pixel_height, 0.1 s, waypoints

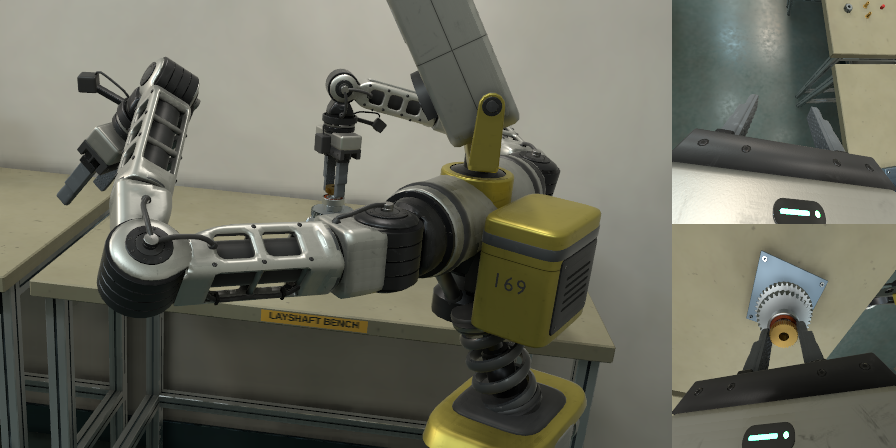R 31 456 1566, 0 100 0, 47 0 -88, 36. L -327 340 1078, -60 76 23, 36 0 93, 70. Base. Camera 635, 2 32 95, 100 -8 0

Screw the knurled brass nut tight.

R333187179500500500515 L085186295500500500500 B500500500
